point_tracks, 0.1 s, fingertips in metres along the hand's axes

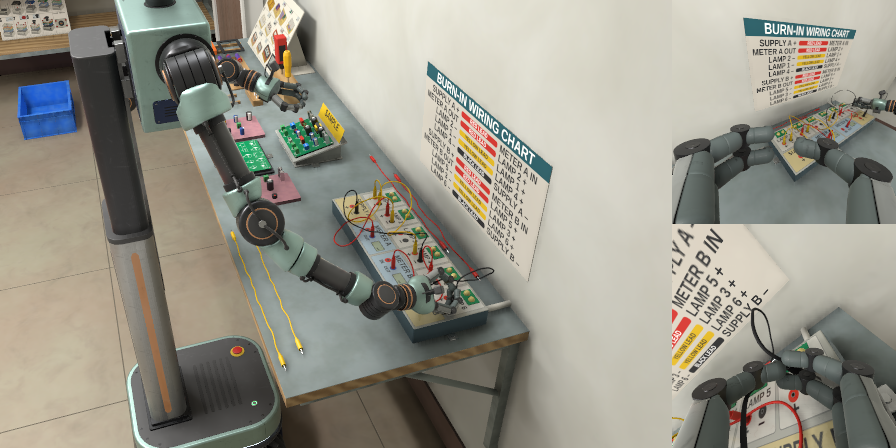R 288 159 1652, 83 -4 55, 20 96 -22, 0, tips 0 -7 130, 12 6 131, -12 -1 129. L -88 -338 1951, 91 41 -1, -26 57 -78, 18, tips 0 18 130, 12 -17 130, -12 -17 130. Base. Camera 1197, 0 -81 -59
0: (416.9, 294.3, 1.586)
1: (454.2, 285.1, 1.654)
2: (456.1, 293.3, 1.650)
3 thumb: (0.000, -0.007, 0.130)
4 index: (0.012, 0.006, 0.131)
5 middle: (-0.012, -0.001, 0.129)
10: (265.3, 86.3, 1.952)
11: (301.8, 106.6, 1.936)
12: (305.8, 100.8, 1.966)
13 thumb: (0.000, 0.018, 0.130)
14 index: (0.012, -0.017, 0.130)
15 middle: (-0.012, -0.017, 0.130)
base: (0.000, 0.000, 0.000)

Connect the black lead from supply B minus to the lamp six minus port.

0: (416.2, 296.2, 1.590)
1: (453.4, 287.1, 1.659)
2: (455.4, 295.4, 1.654)
3 thumb: (0.000, 0.001, 0.124)
4 index: (0.012, -0.002, 0.127)
5 middle: (-0.012, -0.003, 0.127)
10: (265.1, 86.3, 1.953)
11: (301.6, 106.6, 1.936)
12: (305.7, 100.7, 1.967)
13 thumb: (0.000, 0.019, 0.129)
14 index: (0.012, -0.017, 0.131)
15 middle: (-0.012, -0.017, 0.131)
